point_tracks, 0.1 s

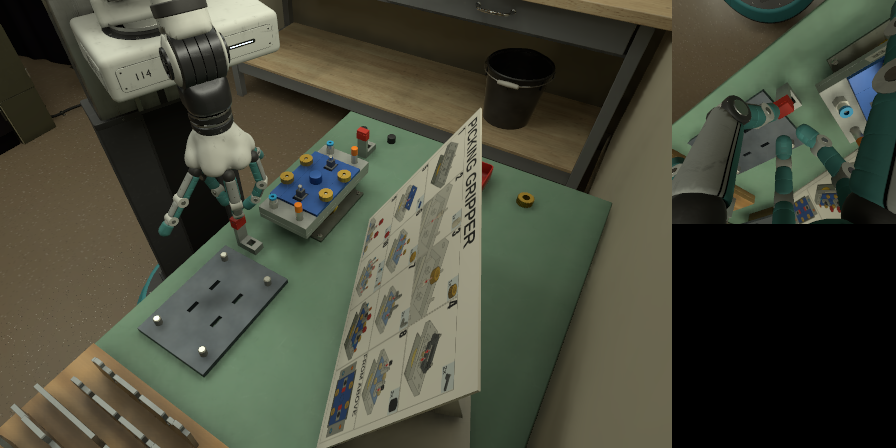R -170 -35 767, 4 72 70, 84 35 -41, 26, tips 0 -21 147, 112 -37 129, 13 17 146, -13 17 147, -113 -37 129. Base. Camera 636, -2 -68 -73
0: (216.9, 140.9, 0.684)
1: (222.7, 197.1, 0.777)
2: (243.5, 206.2, 0.758)
3: (0.000, -0.021, 0.147)
4: (0.112, -0.037, 0.129)
5: (0.013, 0.017, 0.146)
6: (-0.013, 0.017, 0.147)
7: (-0.113, -0.037, 0.129)
base: (0.000, 0.000, 0.000)

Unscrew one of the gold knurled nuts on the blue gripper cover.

0: (214.2, 131.3, 0.671)
1: (220.2, 189.5, 0.764)
2: (241.3, 198.6, 0.746)
3: (0.000, -0.020, 0.147)
4: (0.112, -0.036, 0.130)
5: (0.012, 0.017, 0.146)
6: (-0.012, 0.016, 0.147)
7: (-0.112, -0.037, 0.130)
